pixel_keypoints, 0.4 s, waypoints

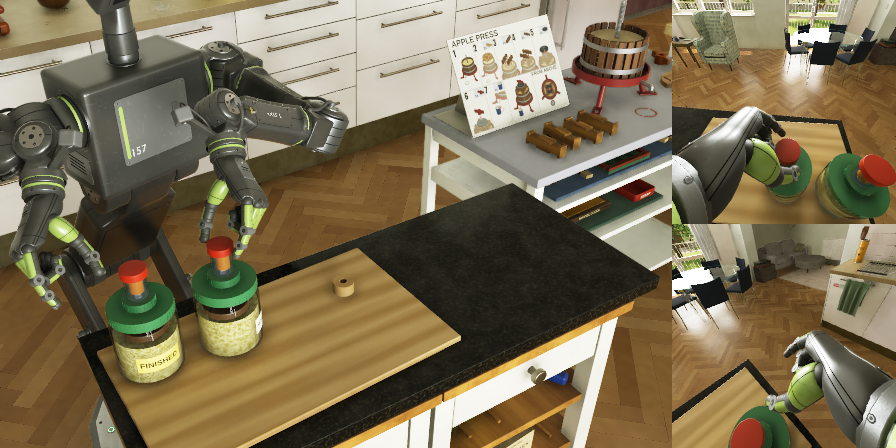R -374 86 1061, 57 80 16, -49 49 -72, 46, tips 15 5 124, 15 88 125, 7 43 74, -10 40 66, -22 39 60. L -182 29 1175, -33 94 6, -81 -32 50, 35, tips 15 -13 124, 15 -81 126, 6 -44 71, -10 -40 63, -22 -39 56. Base. Camera 888, -2 -83 -56

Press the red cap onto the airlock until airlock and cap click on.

R187487500256570498224606501t500500500m500500500r500500500l500500500 L410416499374515498397531500t500500500i500500500m500501503r500500503l501500503 B500500500
